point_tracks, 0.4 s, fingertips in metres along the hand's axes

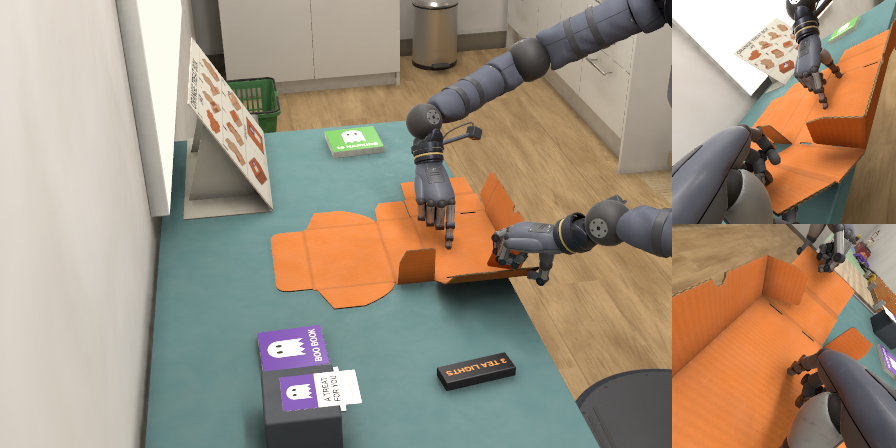R 214 11 1846, 3 87 49, 14 48 -86, 72, tips 16 -13 122, 15 104 124, 6 44 74, -10 40 66, -22 39 60. L 314 82 1599, -22 74 63, 77 53 -35, 26, tips 16 -18 107, 16 -76 107, 7 -43 74, -10 -40 67, -22 -39 60. Base. Camera 952, -4 -87 -50
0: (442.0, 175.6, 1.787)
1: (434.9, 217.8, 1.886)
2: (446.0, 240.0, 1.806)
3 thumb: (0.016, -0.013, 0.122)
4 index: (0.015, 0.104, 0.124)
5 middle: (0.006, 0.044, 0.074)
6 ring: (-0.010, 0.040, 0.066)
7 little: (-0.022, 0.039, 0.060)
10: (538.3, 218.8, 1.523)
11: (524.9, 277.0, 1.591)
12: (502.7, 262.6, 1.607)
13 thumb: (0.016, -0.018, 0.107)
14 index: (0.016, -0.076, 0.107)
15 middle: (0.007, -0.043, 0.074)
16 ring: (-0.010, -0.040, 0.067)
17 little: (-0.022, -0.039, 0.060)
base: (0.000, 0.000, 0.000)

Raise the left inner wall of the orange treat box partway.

0: (441.6, 183.2, 1.798)
1: (435.8, 225.8, 1.892)
2: (445.0, 244.8, 1.826)
3 thumb: (0.014, -0.008, 0.123)
4 index: (0.016, 0.091, 0.127)
5 middle: (0.006, 0.043, 0.075)
7 little: (-0.021, 0.039, 0.060)
10: (513.5, 165.5, 1.574)
11: (510.5, 227.0, 1.634)
12: (491.1, 214.3, 1.660)
13 thumb: (0.017, -0.019, 0.106)
14 index: (0.016, -0.075, 0.108)
15 middle: (0.006, -0.043, 0.075)
17 little: (-0.021, -0.040, 0.060)
